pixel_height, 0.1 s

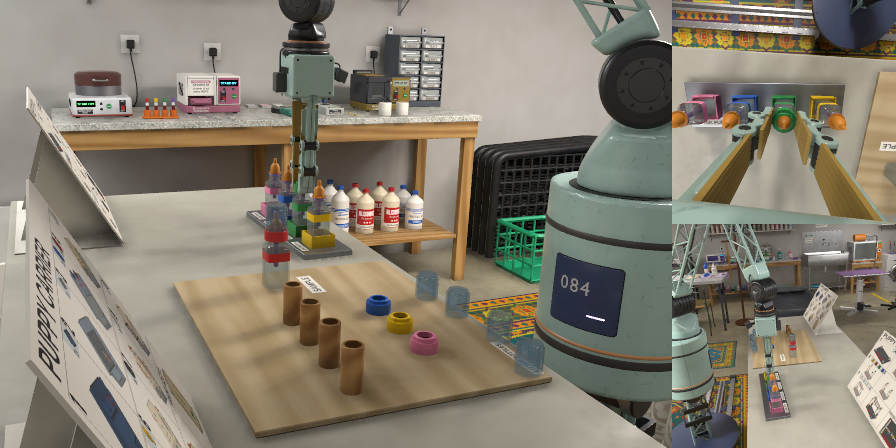R -56 292 1406, 0 100 -1, 30 -1 -95, 36. Base. Camera 418, 1 26 96, 100 -3 0

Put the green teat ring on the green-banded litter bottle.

R303178123500538499498 B500500500
